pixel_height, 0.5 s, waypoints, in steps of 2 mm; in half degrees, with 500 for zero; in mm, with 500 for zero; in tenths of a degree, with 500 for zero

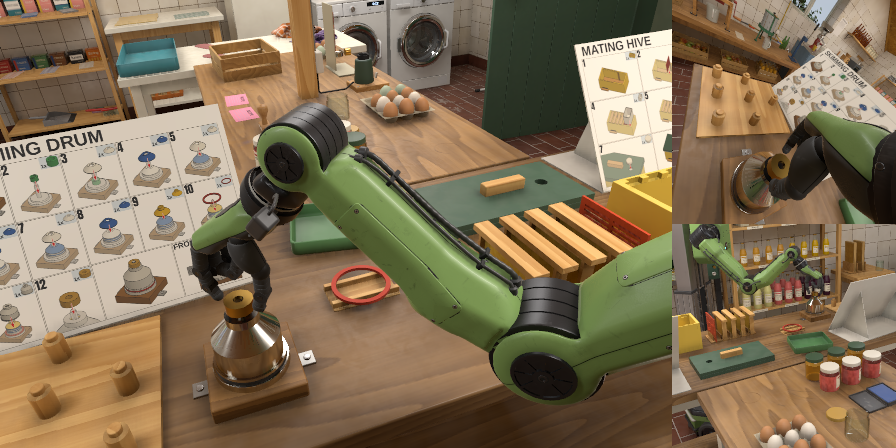R -144 366 445, 0 100 0, -92 0 40, 27, tips 15 18 124, 15 77 125, 6 44 74, -10 40 66. Base. Camera 1362, -4 52 85, 100 7 0

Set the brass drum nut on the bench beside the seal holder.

R236295498500501501490t500506500i500491500m500500500r500500500 B500500500
